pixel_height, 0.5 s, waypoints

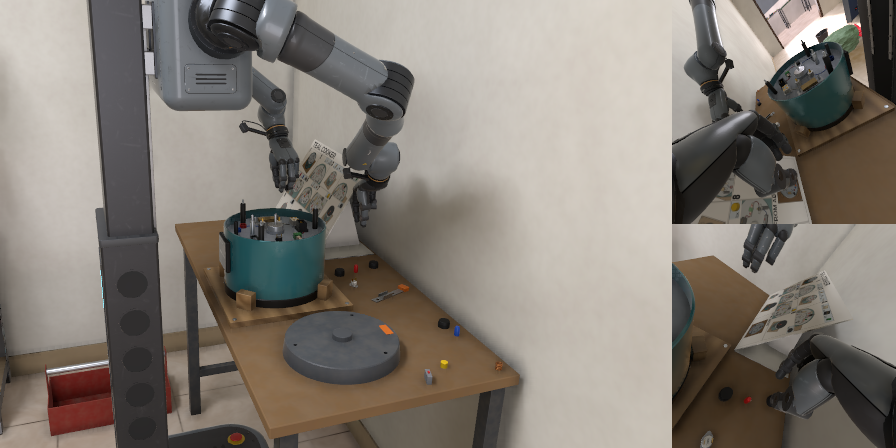R 92 523 1557, 0 100 0, -20 0 98, 9, tips 17 28 124, 25 64 125, 6 43 75, -13 40 67. L -136 480 1702, 0 100 0, -52 0 85, 22, tips 17 -28 123, 25 -66 124, 6 -66 124, -13 -41 67. Base. Camera 682, 1 33 94, 100 -5 0

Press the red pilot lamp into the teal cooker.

R363225137500490500501t500499500i500500500m500500500r500500499 L280184202500500500501t500500500i500500500m500500500r500500500 B500500500
